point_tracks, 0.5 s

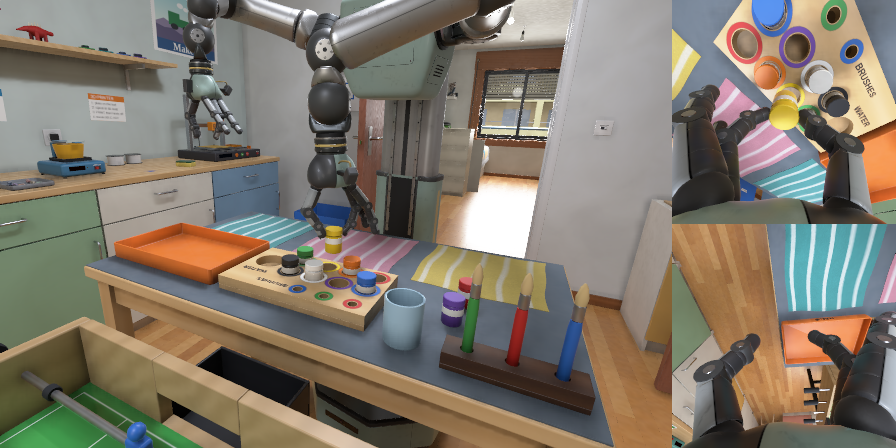R -356 -250 970, -2 96 28, 88 15 -44, 56, tips 0 -38 145, 23 99 132, 0 36 147, -23 99 132. L -5 10 688, 3 96 29, -95 12 -29, 28, tips 0 24 144, 23 -78 145, 0 -22 146, -23 -78 145. Base. Camera 318, 2 -96 -29
0: (201.5, 85.0, 0.937)
1: (195.3, 131.3, 0.987)
2: (215.3, 132.2, 0.953)
3: (0.000, -0.038, 0.145)
4: (0.023, 0.099, 0.132)
5: (0.000, 0.036, 0.147)
6: (-0.023, 0.099, 0.132)
10: (330.6, 166.1, 0.652)
11: (320.7, 229.5, 0.681)
12: (344.2, 226.5, 0.695)
13: (0.000, 0.024, 0.144)
14: (0.023, -0.078, 0.145)
15: (0.000, -0.022, 0.146)
16: (-0.023, -0.078, 0.145)
base: (0.000, 0.000, 0.000)

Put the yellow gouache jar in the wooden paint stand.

0: (201.5, 85.0, 0.936)
1: (195.3, 131.3, 0.987)
2: (215.4, 132.2, 0.953)
4: (0.023, 0.103, 0.128)
6: (-0.023, 0.103, 0.128)
10: (324.4, 182.1, 0.668)
11: (318.4, 242.9, 0.699)
12: (334.4, 240.7, 0.708)
13: (0.000, 0.011, 0.141)
14: (0.023, -0.077, 0.145)
15: (0.000, -0.003, 0.139)
16: (-0.023, -0.077, 0.145)
